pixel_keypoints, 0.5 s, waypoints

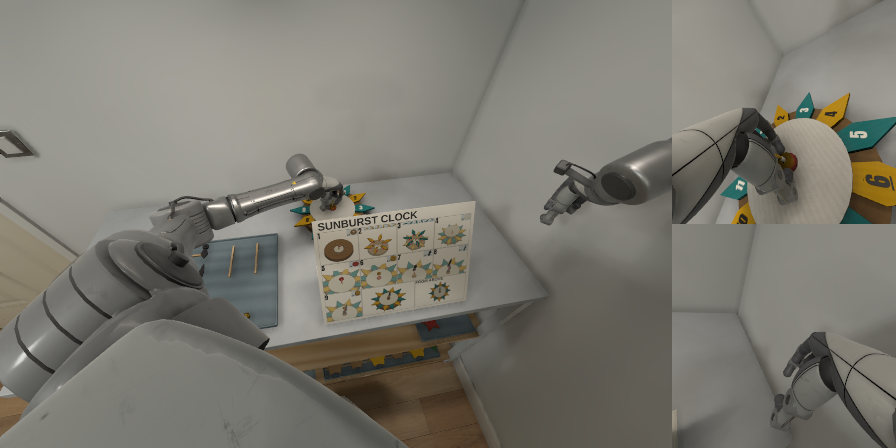R 513 -26 606, -11 59 80, 66 -56 50, 17, tips 16 28 122, 18 74 124, 7 47 80, -11 44 72. L -15 -68 927, -1 68 74, -73 50 -47, 14, tips 16 -30 122, 18 -73 123, 7 -48 69, -11 -45 61. Base. Head 35 48. Camera 1548, 0 -66 -75

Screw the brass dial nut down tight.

R751429500704490497709476503t500501500i500499500m500501500r500500500 L495433499497478492494466507t500500500i500500501m499500511r500502510 B500500500 E500500
